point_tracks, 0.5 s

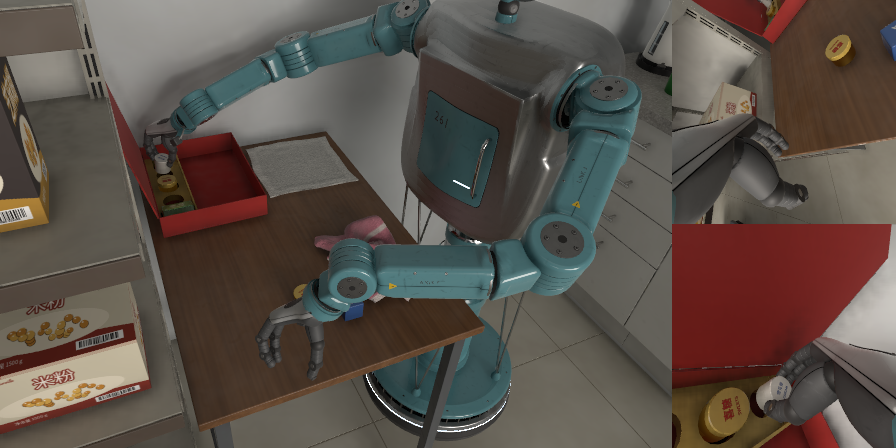R -455 -171 1368, -19 71 68, -88 -43 20, 32, tips 15 21 124, 21 69 125, 4 69 125. L -70 225 847, -5 95 30, 85 20 -48, 57, tips 15 -11 124, 21 -82 125, 4 -82 125. Base. Camera 827, 4 -77 -63
0: (158.5, 118.7, 1.286)
1: (168.6, 161.6, 1.363)
2: (152.3, 153.5, 1.374)
3: (0.015, 0.021, 0.124)
4: (0.021, 0.069, 0.125)
5: (0.004, 0.069, 0.125)
10: (294.2, 294.9, 0.811)
11: (311.7, 370.7, 0.829)
12: (272.9, 355.0, 0.866)
13: (0.015, -0.011, 0.124)
14: (0.021, -0.082, 0.125)
15: (0.004, -0.082, 0.125)
base: (0.000, 0.000, 0.000)

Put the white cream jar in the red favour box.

0: (160.0, 122.9, 1.293)
1: (167.5, 164.2, 1.371)
2: (155.8, 158.3, 1.379)
3: (0.017, 0.036, 0.121)
4: (0.021, 0.059, 0.124)
5: (0.005, 0.065, 0.123)
10: (294.3, 294.7, 0.811)
11: (311.8, 370.6, 0.828)
12: (273.0, 354.9, 0.865)
13: (0.015, -0.010, 0.124)
14: (0.021, -0.083, 0.125)
15: (0.004, -0.082, 0.126)
